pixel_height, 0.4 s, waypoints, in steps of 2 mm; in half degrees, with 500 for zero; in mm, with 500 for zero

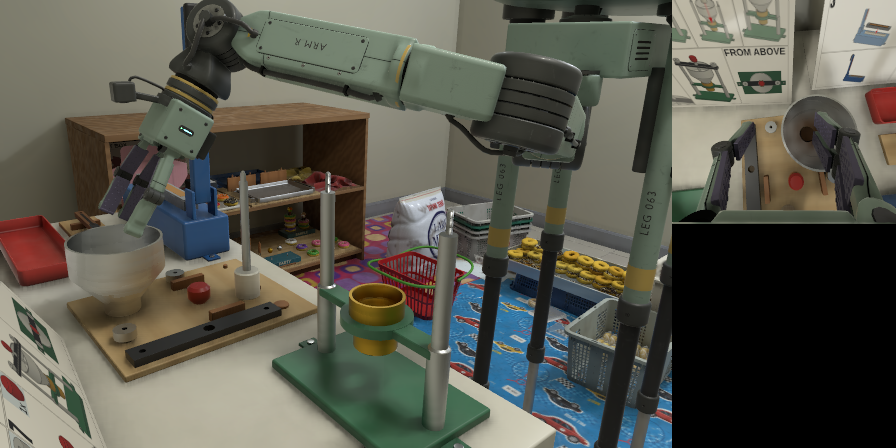R -248 200 631, -46 84 -29, -54 1 84, 74. Camera 1158, 0 31 95, 100 -1 0

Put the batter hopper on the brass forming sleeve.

R123257452500501500460
